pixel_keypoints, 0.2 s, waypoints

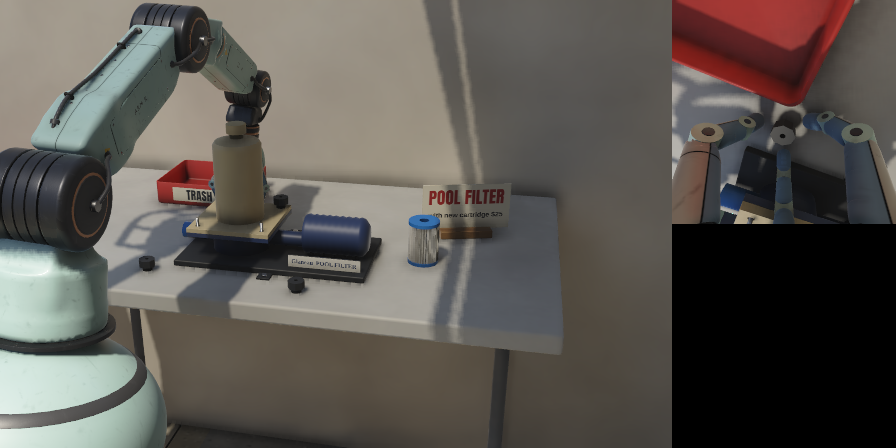R -200 -29 1680, -11 95 29, 92 21 -33, 50, tips 0 -34 147, 29 16 146, -28 16 146. Base. Camera 1389, -1 -93 -38

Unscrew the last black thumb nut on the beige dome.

R406381496385461497418472496t500498500i503502500m497502500 B500500500
